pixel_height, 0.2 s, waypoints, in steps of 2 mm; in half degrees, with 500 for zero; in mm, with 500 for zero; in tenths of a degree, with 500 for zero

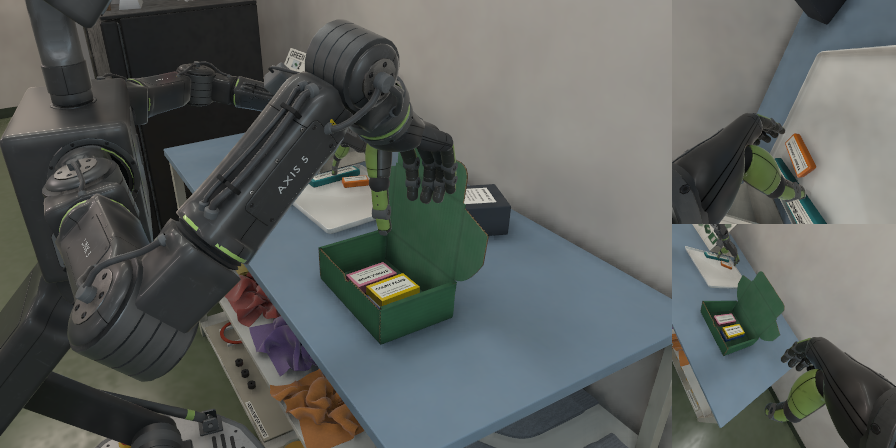R 66 315 614, 6 100 2, 54 -5 84, 67, tips 15 5 125, 21 88 125, 4 88 125, -12 88 122, -28 90 109. L 24 627 1447, -7 95 30, -99 -2 -16, 87, tips 15 2 125, 21 -99 126, 4 -101 125, -13 -98 122, -27 -96 107. Base. Camera 1437, -2 48 88, 100 3 0

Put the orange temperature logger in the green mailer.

R400205561500500500499t500500500r500500500l500500500 L355169404501500498498t500501500i500502500m500502500r500502500l500499500 B500500500
